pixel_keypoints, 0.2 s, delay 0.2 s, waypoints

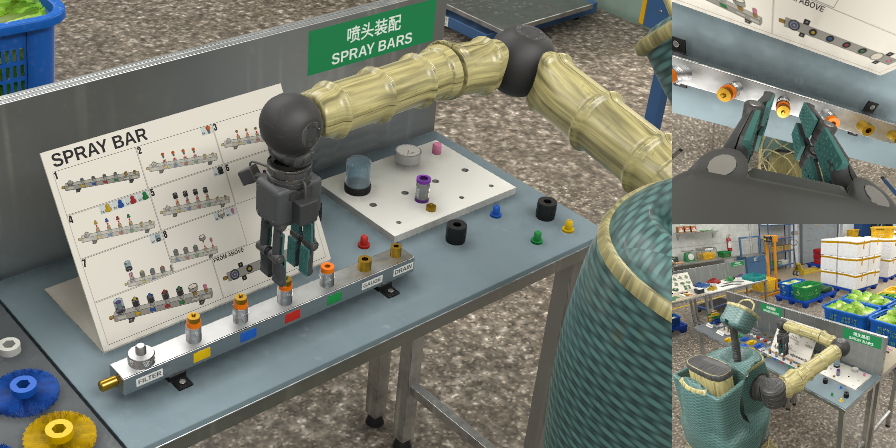R -73 58 1652, -5 84 54, 78 -30 54, 36. Base. Camera 1050, 4 -84 -54

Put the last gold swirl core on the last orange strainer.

R484404515466516515495499515 B500500500
